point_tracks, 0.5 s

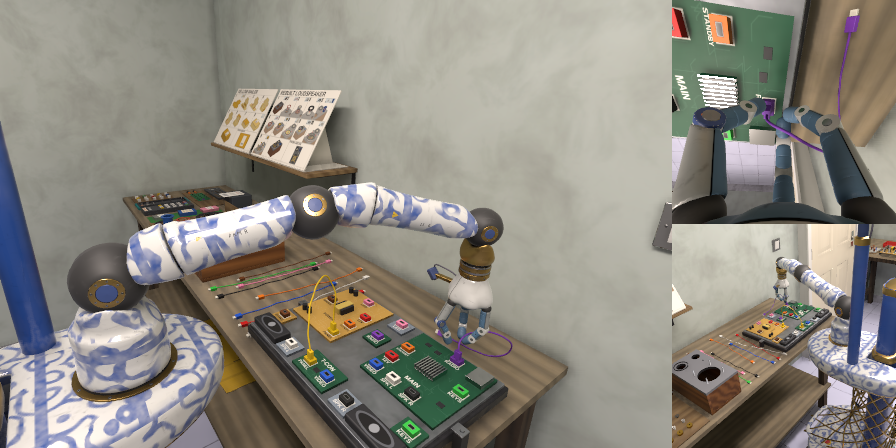R 271 240 814, -3 93 36, 97 -5 23, 16, tips 0 -32 147, 7 3 146, -7 3 146. Base. Camera 588, 2 -94 -33
0: (470.2, 286.1, 0.771)
1: (453.7, 335.9, 0.810)
2: (468.7, 333.9, 0.818)
3: (0.000, -0.032, 0.147)
4: (0.007, 0.003, 0.146)
5: (-0.007, 0.003, 0.146)
base: (0.000, 0.000, 0.000)

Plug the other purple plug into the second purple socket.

0: (470.7, 285.4, 0.766)
1: (444.1, 319.6, 0.843)
2: (454.7, 313.6, 0.858)
4: (0.005, 0.003, 0.145)
5: (-0.005, 0.003, 0.145)
